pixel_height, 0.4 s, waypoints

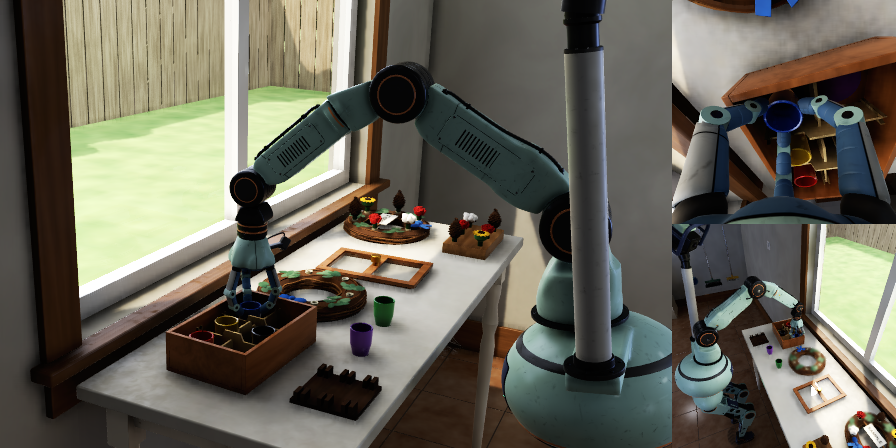R -146 650 1499, -1 100 0, 30 0 -96, 38, tips 0 -27 146, 23 13 146, -24 13 146. Base. Camera 716, 1 30 95, 100 -4 0

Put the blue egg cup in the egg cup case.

R250305065500500500502t500498500i502501500m498501500 B500500500
